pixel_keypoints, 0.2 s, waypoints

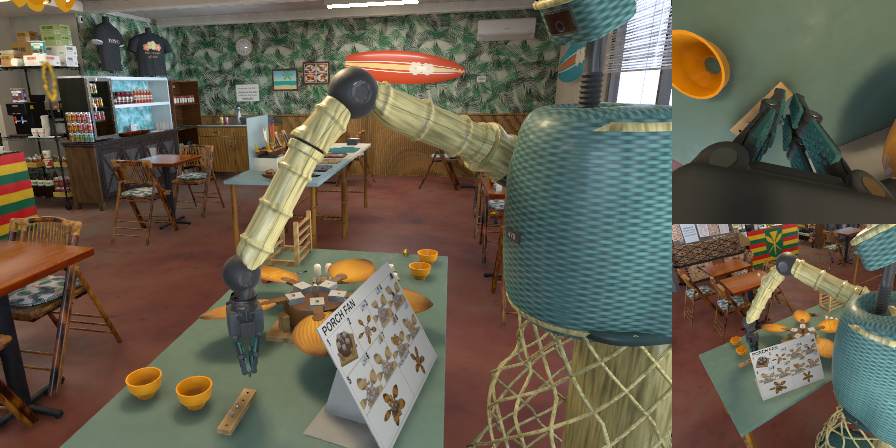R -211 333 1163, 1 96 28, 95 -9 28, 9. Base. Camera 1491, -2 -96 -27

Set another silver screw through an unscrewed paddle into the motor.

R415620512415689509422685513 B500500500
